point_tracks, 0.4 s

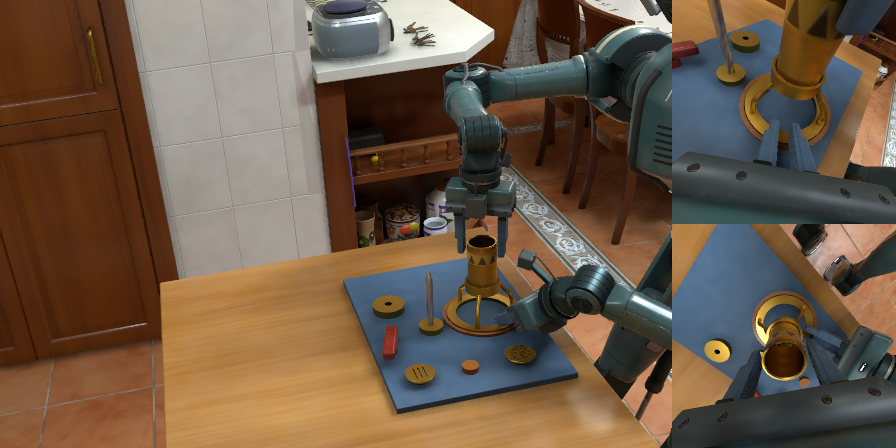R 251 40 1522, 9 89 45, 93 9 -36, 59. L 297 160 1531, -45 29 85, 78 -34 53, 14. Base. Camera 1705, -9 -89 -45
0: (479.7, 182.8, 1.468)
1: (458.2, 243.9, 1.536)
2: (503.3, 248.5, 1.508)
10: (551.5, 300.8, 1.429)
11: (512.7, 311.5, 1.540)
12: (499.3, 319.3, 1.522)
base: (0.000, 0.000, 0.000)

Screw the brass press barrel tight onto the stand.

0: (479.9, 183.3, 1.468)
1: (463.5, 246.1, 1.528)
2: (497.9, 247.2, 1.514)
10: (551.0, 304.1, 1.432)
11: (513.3, 315.9, 1.543)
12: (499.9, 323.8, 1.525)
